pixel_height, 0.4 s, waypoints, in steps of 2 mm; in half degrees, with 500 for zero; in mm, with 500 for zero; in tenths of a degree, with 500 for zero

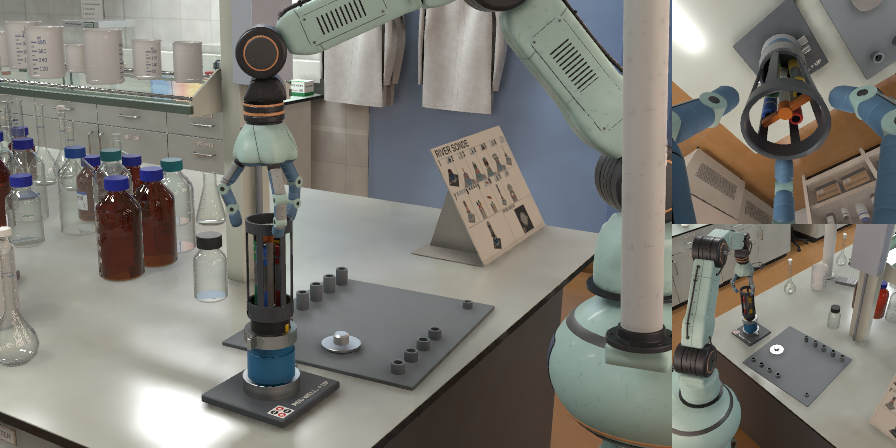R -101 349 1263, 2 100 2, 99 -1 -14, 80, tips 0 -48 146, 41 24 147, -41 24 146. Base. Camera 1446, 0 27 96, 100 -1 0

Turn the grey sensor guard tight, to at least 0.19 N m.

R267218548500500500490t500505500i496497500m504497500 B500500500
